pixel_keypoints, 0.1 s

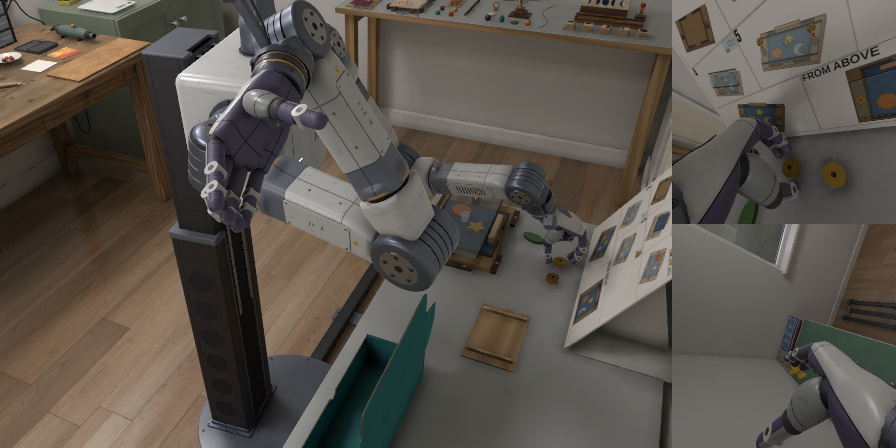R -62 -56 578, 39 50 -78, -76 65 4, 96, tips 15 -12 123, 21 106 124, 4 106 125, -13 107 122, -28 104 102. L 504 75 1425, 3 81 59, -100 8 -5, 37, tips 15 -21 125, 24 -73 126, 7 -73 125, -10 -40 66, -22 -39 60. Base. Camera 940, -3 -81 -59

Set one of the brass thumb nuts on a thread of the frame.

R396336500 L731487503711553503733551503t500500500m500500500r500500500l500500500 B500500500
